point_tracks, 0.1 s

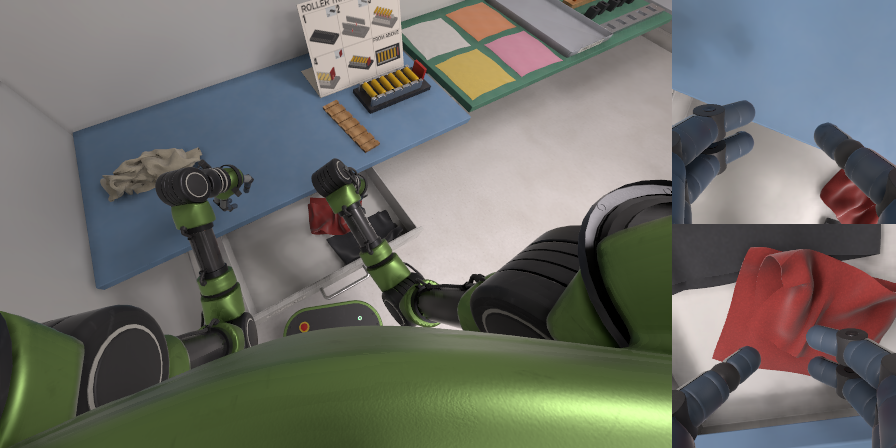R 41 -63 831, -6 33 94, -91 38 -19, 30, tips 0 -24 146, 12 23 147, -12 23 147. L -288 -82 740, -13 19 97, 67 -71 22, 39, tips 0 29 146, 12 -27 147, -12 -27 147. Base. Head -9 66. Camera 1544, 0 -41 -91
0: (351.5, 187.1, 0.718)
1: (354.0, 201.2, 0.835)
2: (340.4, 206.7, 0.826)
3: (0.000, -0.024, 0.146)
4: (0.012, 0.023, 0.147)
5: (-0.012, 0.023, 0.147)
10: (225.4, 181.0, 0.623)
11: (245.1, 188.5, 0.746)
12: (229.9, 202.2, 0.733)
13: (0.000, 0.029, 0.146)
14: (0.012, -0.027, 0.147)
15: (-0.012, -0.027, 0.147)
base: (0.000, 0.000, 0.000)
head: (-0.149, 1.149)

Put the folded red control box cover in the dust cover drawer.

0: (349.7, 186.9, 0.750)
1: (352.6, 200.6, 0.867)
2: (338.3, 203.9, 0.860)
3: (0.000, -0.025, 0.146)
10: (225.3, 181.1, 0.623)
11: (245.1, 188.5, 0.746)
12: (229.8, 202.3, 0.733)
15: (-0.012, -0.028, 0.147)
